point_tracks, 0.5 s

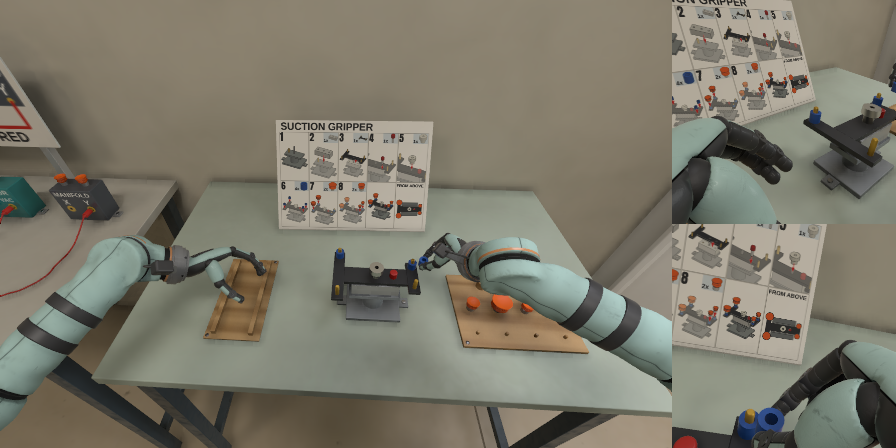R 179 75 622, -49 48 73, 37 -64 67, 5, tips 13 27 105, 13 53 105, 6 37 60. L -162 110 580, 70 67 22, -39 63 -68, 55, tips 12 -6 105, 18 -73 106, 3 -73 106. Base. Camera 626, 0 -73 -68
0: (473.5, 233.3, 0.535)
1: (423.4, 265.0, 0.614)
2: (425.7, 256.0, 0.631)
3: (0.013, 0.027, 0.105)
4: (0.013, 0.053, 0.105)
5: (0.006, 0.037, 0.060)
10: (197.1, 239.4, 0.554)
11: (236.5, 297.9, 0.555)
12: (259.7, 267.5, 0.606)
13: (0.012, -0.006, 0.105)
14: (0.018, -0.073, 0.106)
15: (0.003, -0.073, 0.106)
base: (0.000, 0.000, 0.000)

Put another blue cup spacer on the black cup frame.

0: (409.4, 237.3, 0.505)
1: (365.5, 271.1, 0.583)
2: (368.0, 263.2, 0.596)
3: (0.013, 0.031, 0.104)
4: (0.013, 0.049, 0.104)
10: (196.8, 239.5, 0.554)
11: (236.3, 297.9, 0.555)
12: (259.5, 267.5, 0.606)
13: (0.012, -0.005, 0.105)
